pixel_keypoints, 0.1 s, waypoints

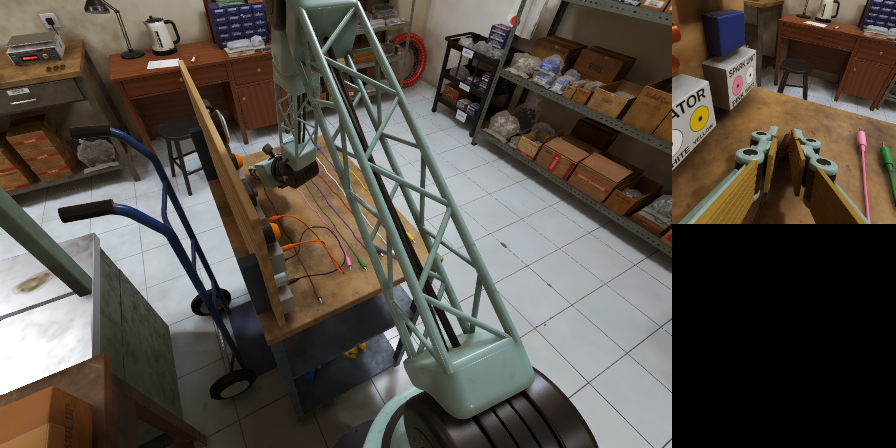R -295 -202 1171, -56 -14 81, 76 -47 45, 16. Camera 1585, 0 -69 -72

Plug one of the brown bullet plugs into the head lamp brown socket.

R433417501418419503423416499
